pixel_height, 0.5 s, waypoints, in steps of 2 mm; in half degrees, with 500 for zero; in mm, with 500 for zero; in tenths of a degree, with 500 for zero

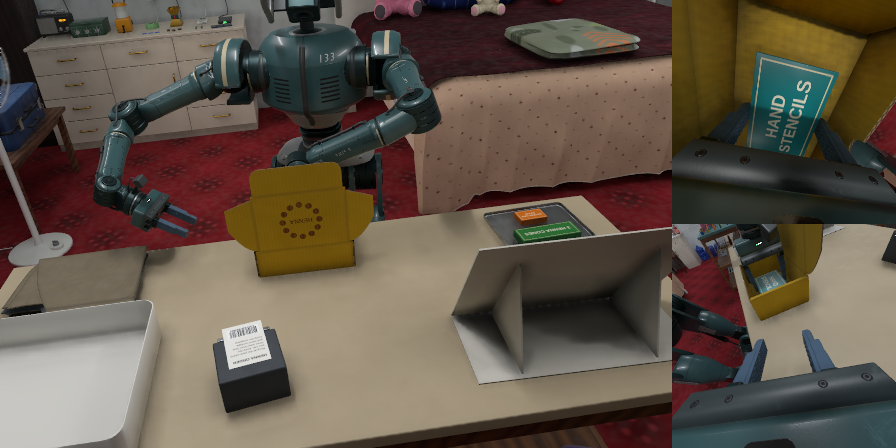R -422 695 1219, 88 47 -13, -15 1 -99, 50. L -129 760 1205, 0 100 0, -10 0 99, 88. Base. Camera 1593, -4 51 86, 100 8 0

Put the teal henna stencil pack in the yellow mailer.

R186225449 L308248408500500500497 B500500500
